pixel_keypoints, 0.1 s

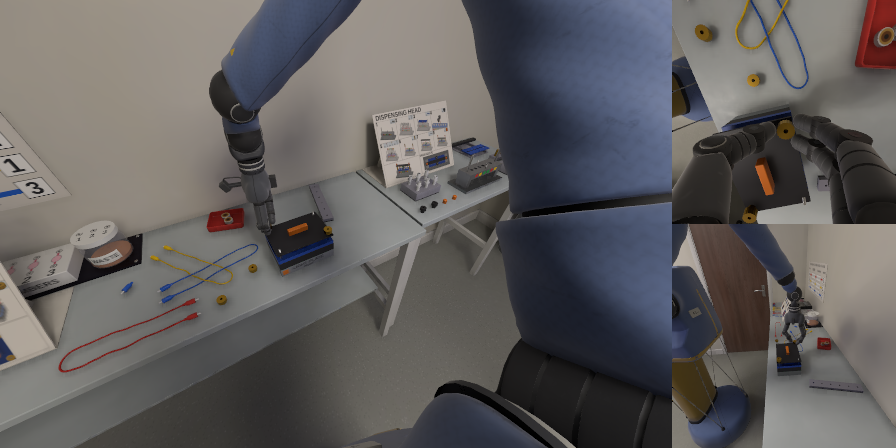R -201 -1 711, 0 74 67, -22 -65 72, 21, tips 0 -22 177, 15 21 178, -15 21 178. Base. Camera 593, 0 -75 -66

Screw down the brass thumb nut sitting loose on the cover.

R421447501430504505430493496t500505500i500495500m500494500 B500500500
